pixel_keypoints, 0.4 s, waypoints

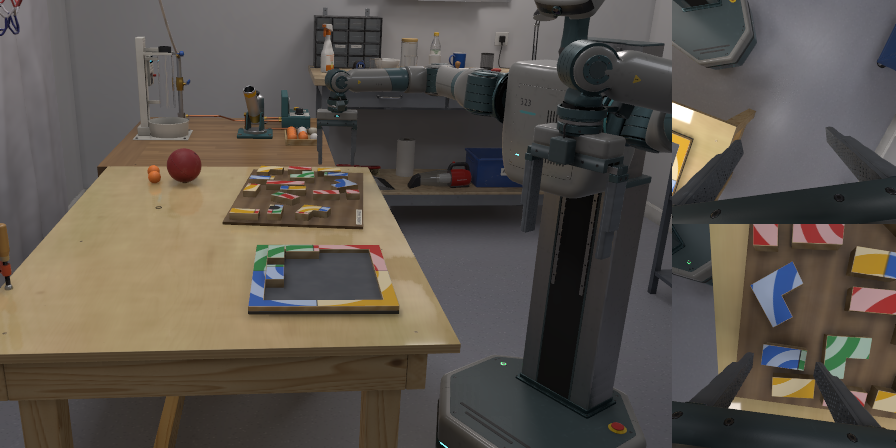R 1 -207 2262, -2 95 32, -100 -3 3, 94. L 354 19 1072, -2 94 33, 58 28 -76, 128. Base. Camera 620, 2 -94 -33

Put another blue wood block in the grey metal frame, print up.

R500368506517423506482422506 L736405500
